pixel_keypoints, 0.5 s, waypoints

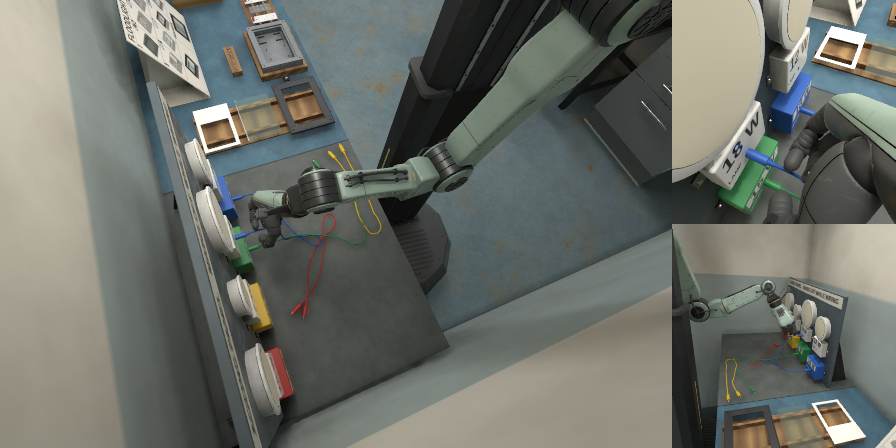R -186 27 809, -35 74 58, -48 -67 56, 13, tips 22 34 128, 23 78 130, 8 53 89, -13 49 79. Base. Camera 946, 7 -37 -92

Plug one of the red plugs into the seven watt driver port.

R451505505456564518442555507i501499500m500500500r500500501 B500500500
